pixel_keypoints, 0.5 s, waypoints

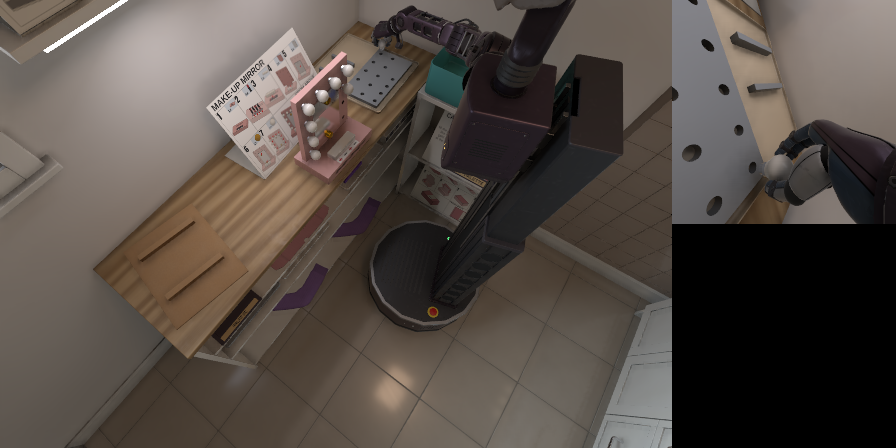R 186 -731 1395, 18 2 98, -94 -28 18, 27, tips 13 18 104, 20 57 105, 5 58 106, -8 35 47, -18 34 43. Base. Camera 1817, -4 -43 -90

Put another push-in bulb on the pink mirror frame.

R545207458548229465540226460t501515496i499495499m501493498r499501499l500501500 B500500500
